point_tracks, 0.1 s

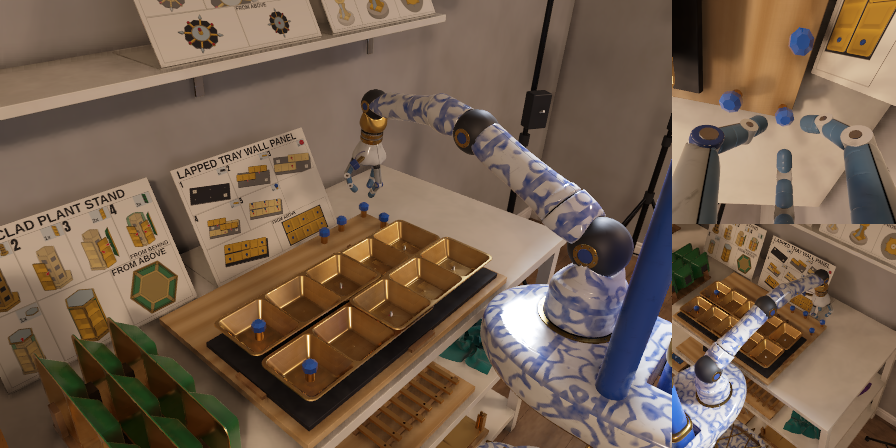R 83 -101 1551, -7 82 57, -52 -52 68, 41, tips 0 -28 147, 25 14 147, -24 14 147. Base. Camera 810, 1 -87 -50
0: (369.0, 148.9, 1.482)
1: (370.4, 192.2, 1.531)
2: (358.5, 181.9, 1.572)
3: (0.000, -0.028, 0.147)
4: (0.025, 0.014, 0.147)
5: (-0.024, 0.014, 0.147)
base: (0.000, 0.000, 0.000)

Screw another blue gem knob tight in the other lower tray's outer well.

0: (368.7, 153.2, 1.504)
1: (370.4, 195.5, 1.553)
2: (357.2, 185.6, 1.592)
4: (0.025, 0.015, 0.146)
